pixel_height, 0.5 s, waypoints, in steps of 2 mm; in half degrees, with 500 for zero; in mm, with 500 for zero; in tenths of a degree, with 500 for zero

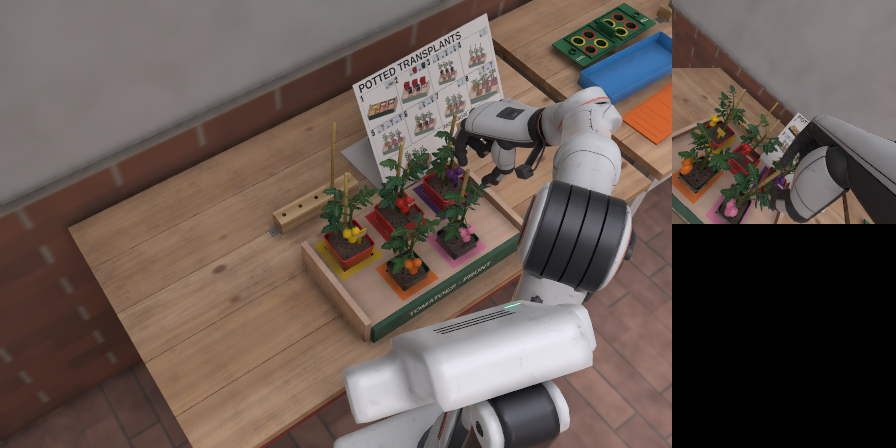R 274 1020 856, -5 100 8, -68 -10 73, 23, tips 21 36 176, 22 98 178, 9 62 105, -14 57 94, -30 55 84. Base. Camera 2119, 0 82 58, 100 0 0

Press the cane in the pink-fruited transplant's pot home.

R479177542500500500499t500500500i499499500m500500500r500500500l500500500 B500500500
